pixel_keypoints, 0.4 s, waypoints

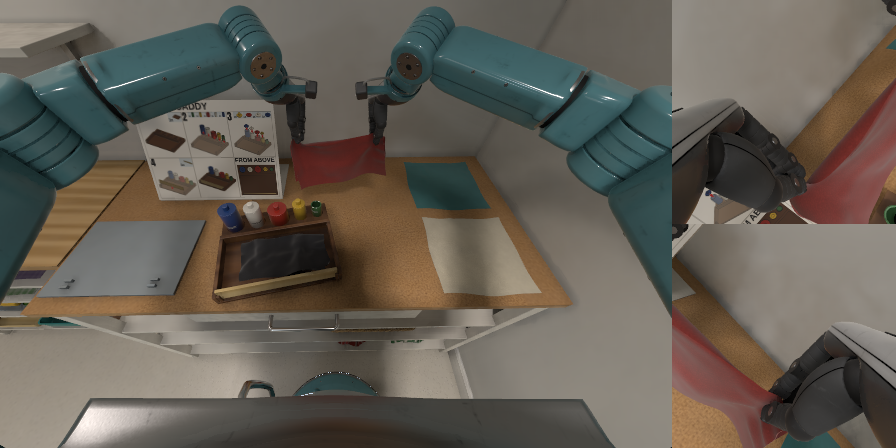R 93 -210 536, 0 62 79, -14 -78 61, 0, tips 15 33 124, 20 46 124, 4 43 124. L -90 -212 536, 0 62 79, -15 78 -61, 0, tips 16 -36 124, 22 -46 124, 6 -44 124. Base. Head 0 52. Camera 1359, 0 -62 -79

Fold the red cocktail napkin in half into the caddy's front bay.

R546284501539371501537364501t502520493i500487494m501497498 L453283501t501481492i497514493m499504498 B427565501 E499500
